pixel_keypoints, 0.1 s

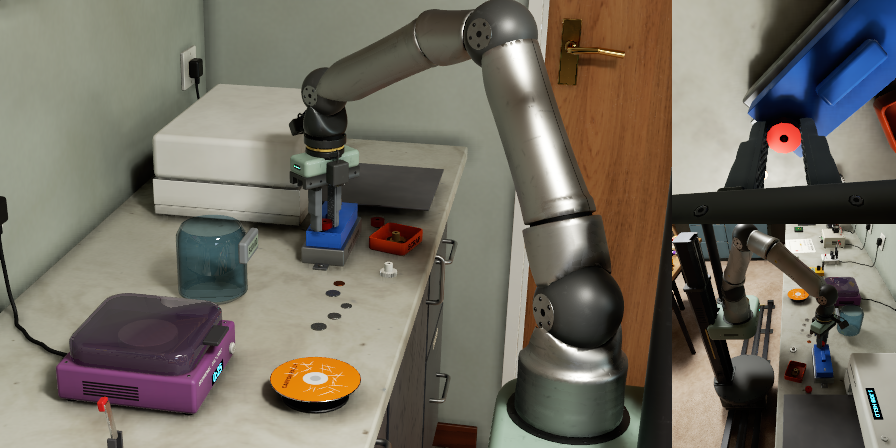R -19 -5 1879, -1 93 37, 79 -22 57, 24. Camera 752, 1 -93 -36

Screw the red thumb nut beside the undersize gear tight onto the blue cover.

R488393500482495504493492496
